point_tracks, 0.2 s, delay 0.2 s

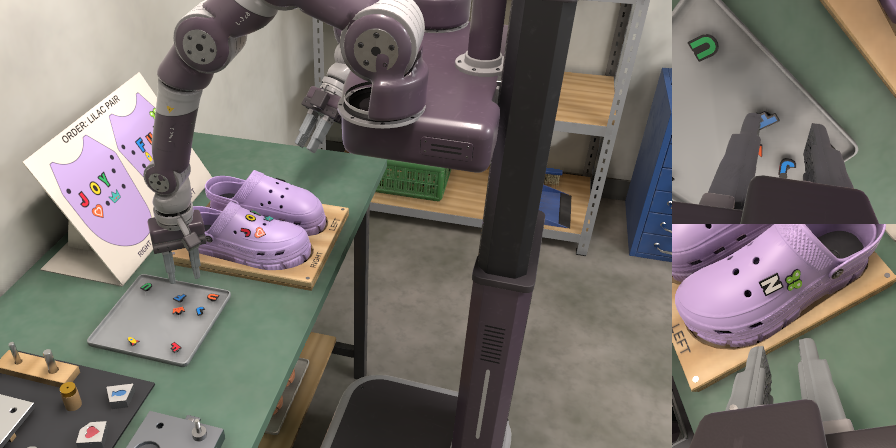R -65 -181 1563, -46 89 -2, -79 -40 46, 24. L -290 92 1325, 0 81 59, 94 -19 27, 35. Base. Camera 903, -1 -81 -58
0: (330.4, 95.4, 1.565)
1: (313.6, 146.0, 1.553)
2: (298.5, 139.3, 1.573)
10: (174.3, 220.1, 1.254)
11: (197.0, 268.2, 1.332)
12: (168.1, 274.2, 1.317)
base: (0.000, 0.000, 0.000)

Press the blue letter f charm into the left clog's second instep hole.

0: (330.7, 95.5, 1.565)
1: (313.8, 146.1, 1.553)
2: (298.7, 139.4, 1.573)
10: (166.6, 233.8, 1.252)
11: (191.1, 281.1, 1.329)
12: (162.4, 288.6, 1.313)
